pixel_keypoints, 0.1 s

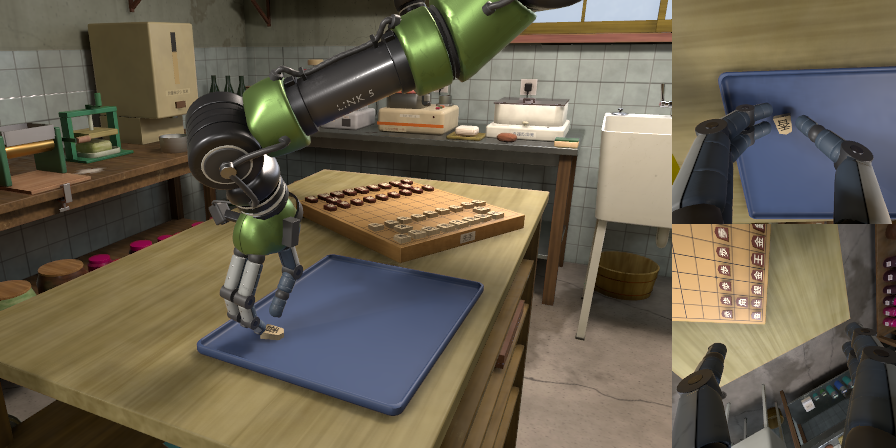R 147 -309 1250, -20 87 45, -70 -45 56, 126, tips 0 -75 146, 12 74 147, -12 74 147. L -88 109 680, -8 94 34, 58 -23 78, 25, tips 0 22 145, 12 -21 146, -12 -21 146. Base. Camera 349, -1 -95 -31

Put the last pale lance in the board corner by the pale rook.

R577216500 L432507504442630506413651503t500501501i500499501m500500501 B500500500
